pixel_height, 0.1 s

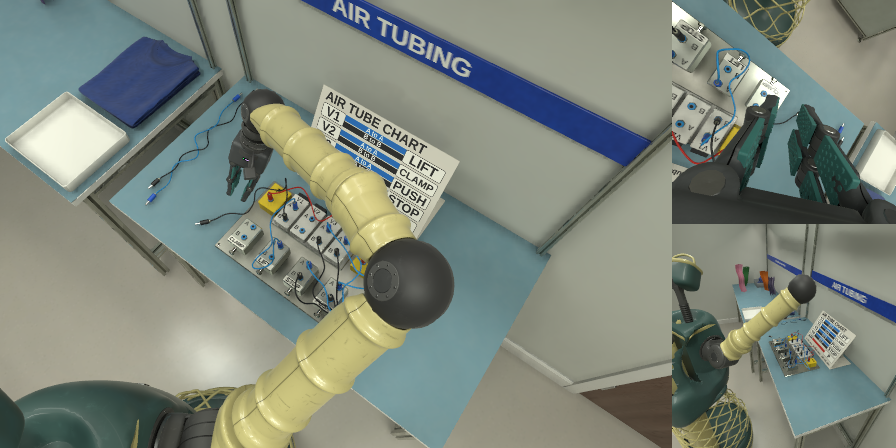R -226 905 533, -35 91 -20, -91 -28 31, 23. Base. Camera 1191, 0 90 43, 100 0 0

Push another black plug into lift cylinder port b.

R221187273480525506500 B500500500
